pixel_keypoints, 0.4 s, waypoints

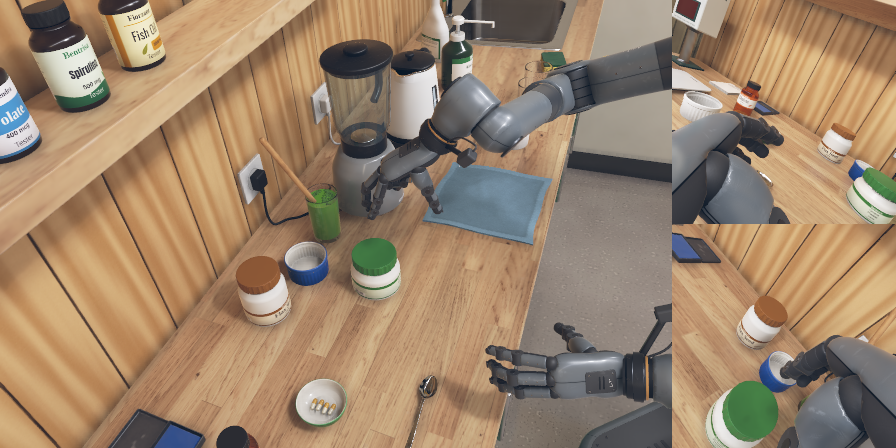R 119 -28 956, 12 75 65, -99 1 16, 96, tips 17 -13 122, 29 102 125, 6 107 124, -13 40 66. L 293 182 821, -42 -18 89, 89 -26 37, 96, tips 17 20 118, 30 -113 120, 6 -114 121, -19 -114 117. Camera 1721, -11 -75 -65

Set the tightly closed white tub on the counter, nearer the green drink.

done
